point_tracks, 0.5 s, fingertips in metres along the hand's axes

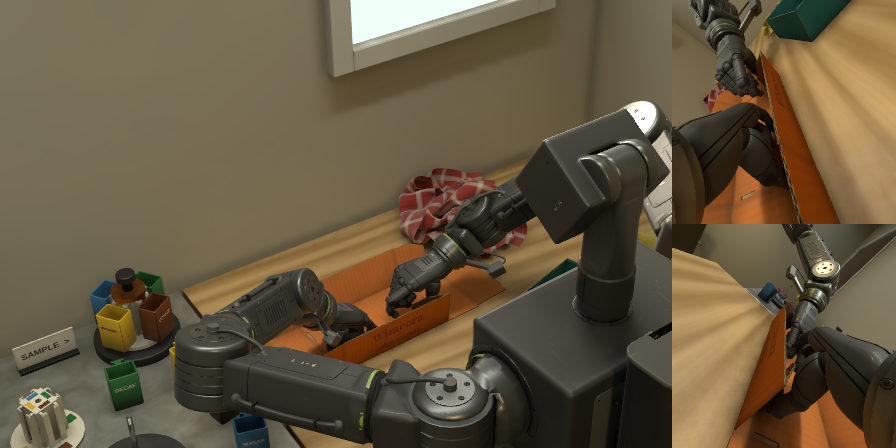R 116 155 1815, -28 88 39, -83 -2 -56, 25, tips 12 13 90, 13 66 91, 5 37 62, -8 34 56, -18 33 50. L 26 210 1784, 6 81 58, -75 42 -52, 18, tips 14 -17 89, 14 -60 90, 5 -36 62, -8 -34 55, -18 -33 50. Base. Camera 1186, -5 -82 -57
0: (428.3, 253.9, 1.768)
1: (416.4, 316.9, 1.828)
2: (394.4, 317.7, 1.803)
3 thumb: (0.012, 0.013, 0.090)
4 index: (0.013, 0.066, 0.091)
5 middle: (0.005, 0.037, 0.062)
6 ring: (-0.008, 0.034, 0.056)
7 little: (-0.018, 0.033, 0.050)
10: (347.4, 295.8, 1.715)
11: (342.3, 359.4, 1.774)
12: (359.9, 347.9, 1.794)
13 thumb: (0.014, -0.017, 0.089)
14 index: (0.014, -0.060, 0.090)
15 middle: (0.005, -0.036, 0.062)
16 ring: (-0.008, -0.034, 0.055)
17 little: (-0.018, -0.033, 0.050)
base: (0.000, 0.000, 0.000)

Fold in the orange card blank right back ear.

0: (435.6, 238.9, 1.767)
1: (419.3, 302.3, 1.825)
2: (397.7, 300.9, 1.801)
3 thumb: (0.013, 0.014, 0.090)
4 index: (0.013, 0.066, 0.092)
6 ring: (-0.008, 0.034, 0.055)
10: (348.1, 301.9, 1.722)
11: (339.8, 367.3, 1.777)
12: (363.2, 352.2, 1.804)
13 thumb: (0.017, -0.011, 0.090)
14 index: (0.011, -0.075, 0.096)
17 little: (-0.017, -0.033, 0.050)
